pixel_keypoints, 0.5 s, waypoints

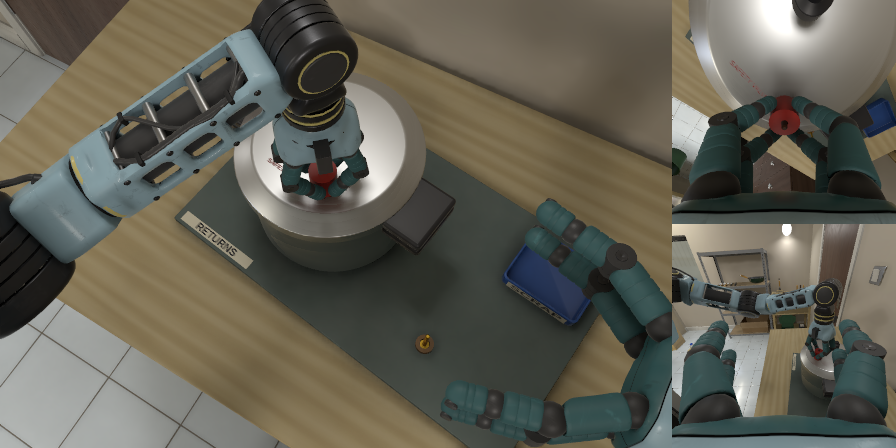R 110 56 375, -86 -42 30, 51 -78 36, 112, tips 19 -66 131, 19 66 131, -19 66 131, -19 -66 131. L -15 -55 673, 5 40 92, 98 -20 4, 14, tips 18 15 131, 19 -15 131, -19 -8 131, -19 10 131. Base. Camera 807, -5 -40 -92

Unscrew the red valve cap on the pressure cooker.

R864778500627770500712508500 L478336501495423500477428501t500492496i500515494m500514494r500486494 B500500500
